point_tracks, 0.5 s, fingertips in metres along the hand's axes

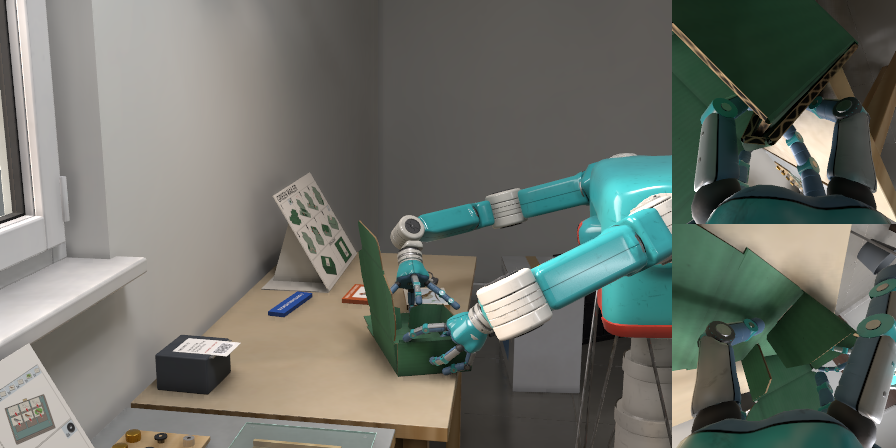R 185 207 1935, 5 86 -50, 2 -50 -86, 91, tips 0 -37 123, 97 0 107, 0 68 123, -98 0 106. L 198 274 1682, -64 64 42, 75 63 18, 94, tips 0 35 123, 36 0 122, 0 -72 122, -1 0 120. Base. Camera 1410, -1 -98 -21
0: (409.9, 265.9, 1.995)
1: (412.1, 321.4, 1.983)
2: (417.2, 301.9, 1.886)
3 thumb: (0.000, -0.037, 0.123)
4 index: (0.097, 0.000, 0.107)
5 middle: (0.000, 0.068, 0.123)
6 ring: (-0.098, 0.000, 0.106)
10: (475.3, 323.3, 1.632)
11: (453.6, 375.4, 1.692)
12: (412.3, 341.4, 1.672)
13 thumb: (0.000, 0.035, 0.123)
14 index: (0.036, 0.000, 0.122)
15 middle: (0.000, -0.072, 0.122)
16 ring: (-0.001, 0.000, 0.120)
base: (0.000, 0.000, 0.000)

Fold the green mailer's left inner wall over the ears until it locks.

0: (400.9, 266.2, 1.997)
1: (404.1, 321.6, 1.985)
2: (410.9, 302.0, 1.889)
4 index: (0.098, 0.000, 0.107)
6 ring: (-0.100, 0.000, 0.105)
10: (475.4, 323.6, 1.632)
11: (451.1, 373.4, 1.691)
12: (415.6, 344.4, 1.674)
13 thumb: (0.000, 0.035, 0.122)
14 index: (0.032, 0.001, 0.122)
15 middle: (0.000, -0.060, 0.125)
16 ring: (0.001, 0.000, 0.119)
